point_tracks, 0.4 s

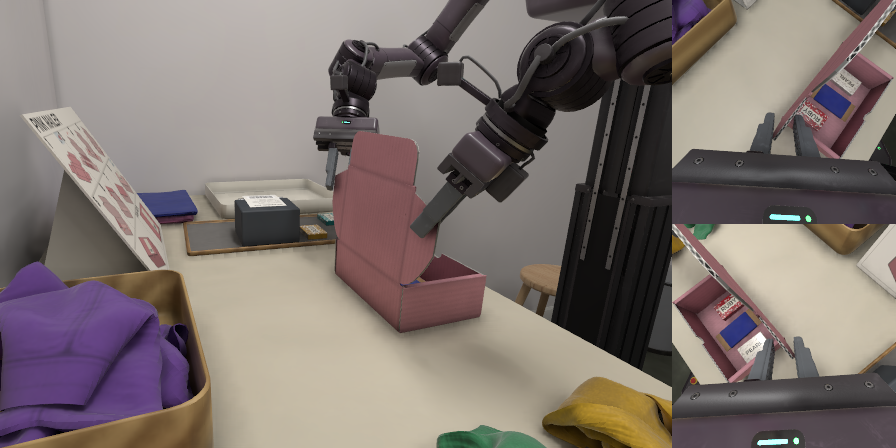R 7 -72 746, -14 94 -32, -98 -8 21, 24. L 109 -2 510, -51 69 52, 54 -23 81, 23. Base. Camera 290, 4 -96 -27
0: (347.9, 122.5, 0.784)
1: (351.2, 182.5, 0.741)
2: (326.6, 181.1, 0.750)
10: (498.0, 141.9, 0.447)
11: (433.3, 217.2, 0.528)
12: (420.1, 225.3, 0.493)
base: (0.000, 0.000, 0.000)

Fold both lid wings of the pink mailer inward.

0: (361.0, 124.7, 0.782)
1: (353.6, 184.1, 0.738)
2: (336.3, 182.1, 0.750)
10: (503.9, 144.0, 0.466)
11: (432.6, 217.7, 0.534)
12: (427.1, 224.0, 0.504)
